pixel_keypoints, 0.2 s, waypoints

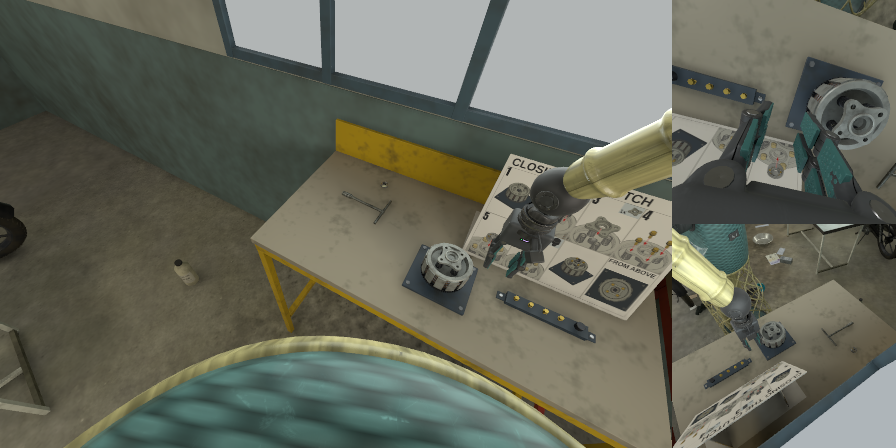R 398 89 686, 0 63 77, -85 -40 34, 39. Base. Camera 727, 0 -63 -77

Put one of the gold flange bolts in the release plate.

R697519512683568516660557506 B500500500
